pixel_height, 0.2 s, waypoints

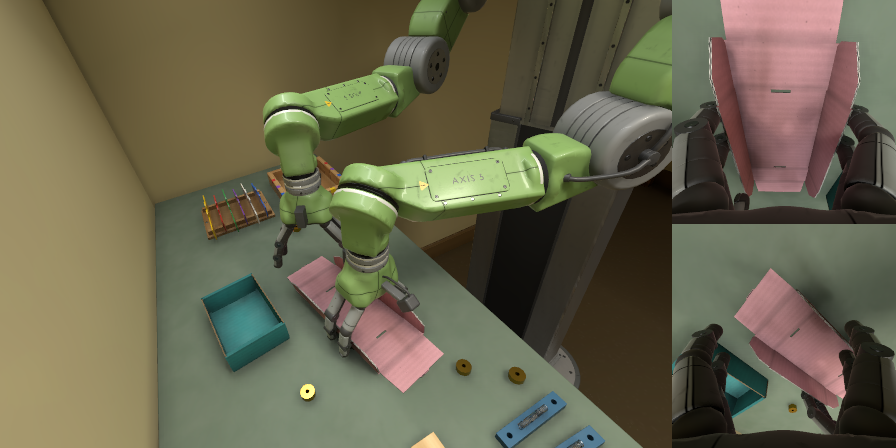R -89 417 476, 0 100 -2, 99 0 -13, 126, tips 18 -74 146, 18 73 147, -18 74 147, -18 -74 147. L -6 469 362, -6 99 8, -78 0 -62, 114, tips 18 66 148, 18 -64 149, -18 -63 148, -18 62 149. Base. Camera 491, -7 59 80, 99 13 0

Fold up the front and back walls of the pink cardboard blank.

R314254069499469499500t500500500i500500500m500499500r500500500 L366317021500500500493t500496500i500503500m500505500r500496500 B500500500
